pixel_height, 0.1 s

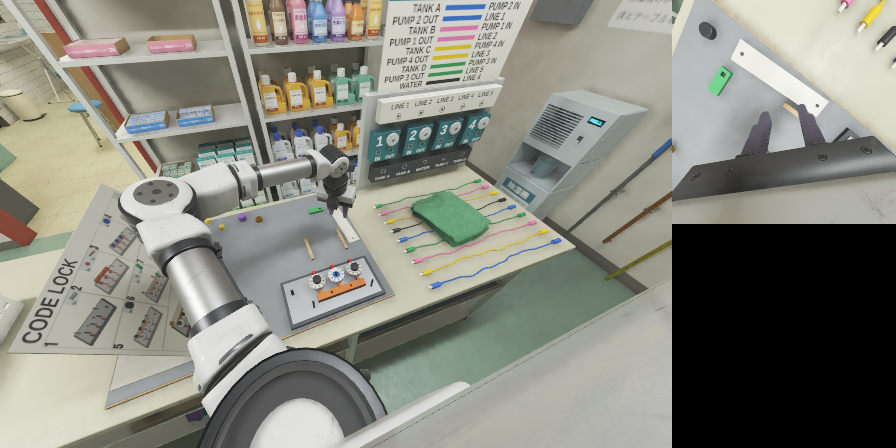R 8 522 540, 7 98 19, 95 -1 -32, 37. Base. Camera 630, 0 73 68, 100 0 0

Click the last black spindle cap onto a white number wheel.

R333201108501500500500 B500500500
